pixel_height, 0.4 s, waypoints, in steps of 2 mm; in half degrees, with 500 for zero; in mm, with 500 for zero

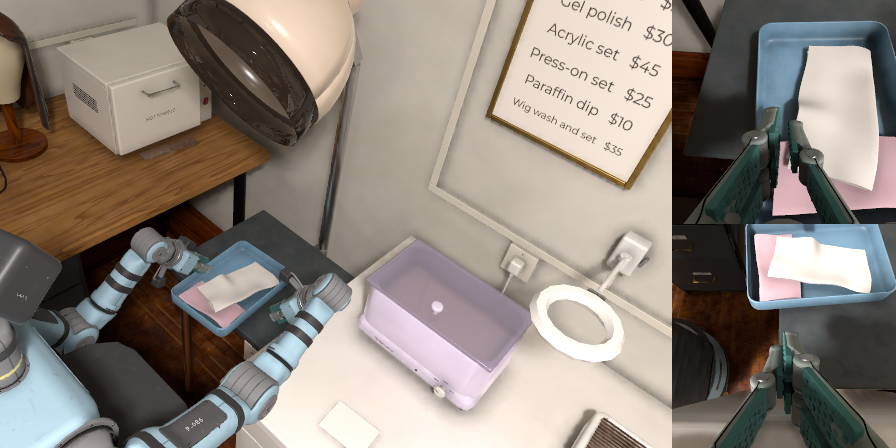R 5 1003 807, -43 82 38, 66 0 75, 0. L -195 1071 998, 39 77 51, 79 0 -61, 7. Camera 1780, 9 66 75, 99 -14 0

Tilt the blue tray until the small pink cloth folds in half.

R276314389 L207249357500498500538
